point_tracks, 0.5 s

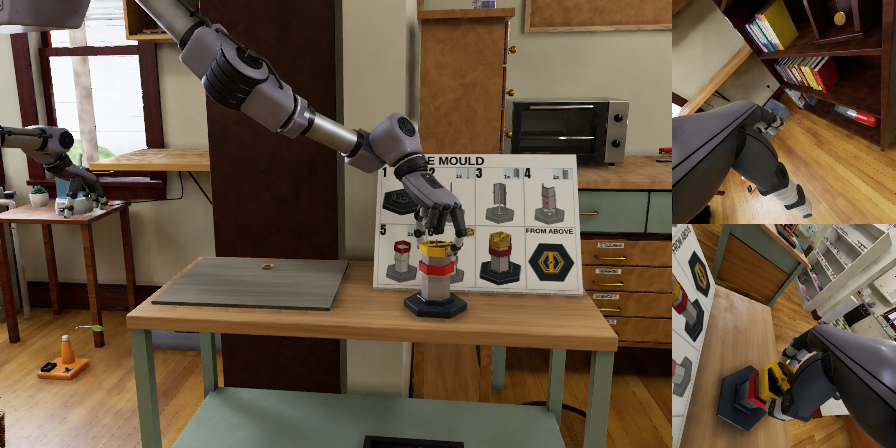R 190 39 1162, -5 98 17, 74 15 -65, 52, tips 14 12 124, 23 79 126, 5 79 125, -12 43 56, -28 40 51. L -671 -37 1668, 2 97 24, -48 22 -85, 96, tips 15 12 123, 26 -105 124, 5 -106 125, -16 -106 122, -40 -102 103. Base. Camera 443, -2 -97 -24
0: (441.5, 180.2, 1.141)
1: (420.5, 240.7, 1.186)
2: (452.9, 247.4, 1.139)
3: (0.014, 0.012, 0.124)
4: (0.023, 0.079, 0.126)
5: (0.005, 0.079, 0.125)
6: (-0.012, 0.043, 0.056)
7: (-0.028, 0.040, 0.051)
10: (80.2, 164.7, 1.640)
11: (67.0, 213.5, 1.619)
12: (102.6, 205.0, 1.718)
13: (0.015, 0.012, 0.123)
14: (0.026, -0.105, 0.124)
15: (0.005, -0.106, 0.125)
16: (-0.016, -0.106, 0.122)
17: (-0.040, -0.102, 0.103)
base: (0.000, 0.000, 0.000)

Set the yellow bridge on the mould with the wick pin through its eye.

0: (441.3, 183.8, 1.143)
1: (423.6, 244.9, 1.182)
2: (449.2, 250.3, 1.146)
3: (0.015, 0.018, 0.124)
4: (0.023, 0.076, 0.126)
5: (0.005, 0.076, 0.125)
7: (-0.027, 0.039, 0.051)
10: (80.2, 164.7, 1.640)
11: (67.0, 213.5, 1.619)
12: (102.5, 205.0, 1.718)
